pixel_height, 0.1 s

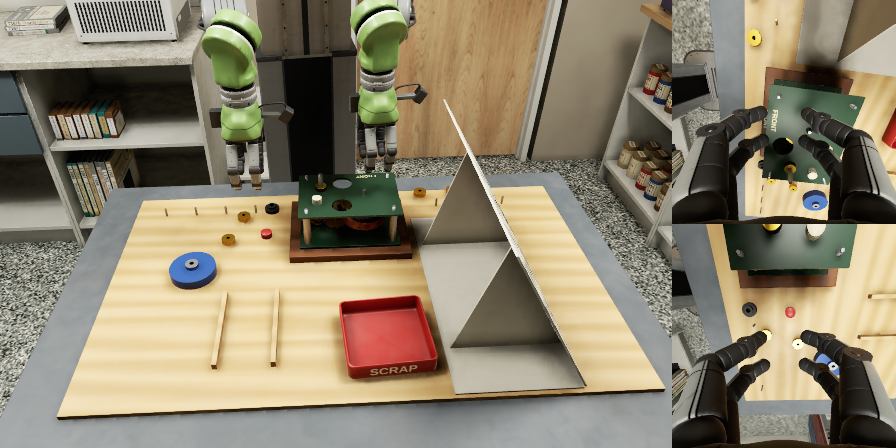R -171 554 862, -1 100 0, 5 0 -100, 37, tips 18 -26 147, 18 27 147, -18 25 146, -18 -25 146. L 67 547 907, 1 100 1, 15 1 -99, 37, tips 18 26 147, 18 -27 147, -18 -26 146, -18 26 146. Base. Camera 698, -1 61 79, 100 2 0

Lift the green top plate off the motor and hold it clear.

R247174145500500499499t500500500i500501500m500499500r500500500 L357166150499507501499t500501500i500500500m500500500r500500500 B500500500
